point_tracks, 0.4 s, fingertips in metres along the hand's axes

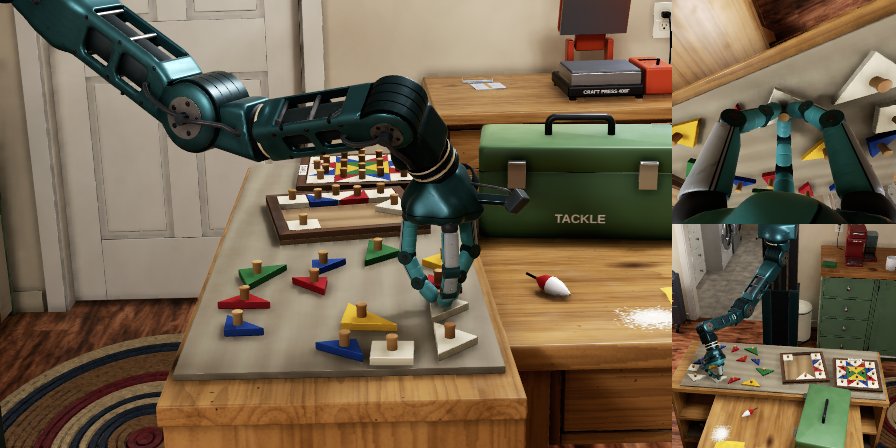R 129 81 1361, 4 96 29, -79 21 -58, 9, tips 0 -13 153, 11 6 153, -11 6 153. Base. Camera 1407, -3 -96 -29
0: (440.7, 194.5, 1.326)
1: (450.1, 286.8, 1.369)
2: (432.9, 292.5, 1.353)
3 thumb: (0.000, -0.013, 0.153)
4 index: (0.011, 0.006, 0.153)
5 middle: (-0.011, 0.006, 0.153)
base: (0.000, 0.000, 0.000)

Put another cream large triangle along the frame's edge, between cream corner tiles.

0: (440.7, 189.8, 1.324)
1: (447.5, 283.2, 1.365)
2: (435.5, 287.2, 1.353)
3 thumb: (0.000, -0.008, 0.150)
4 index: (0.003, 0.002, 0.148)
5 middle: (-0.003, 0.002, 0.148)
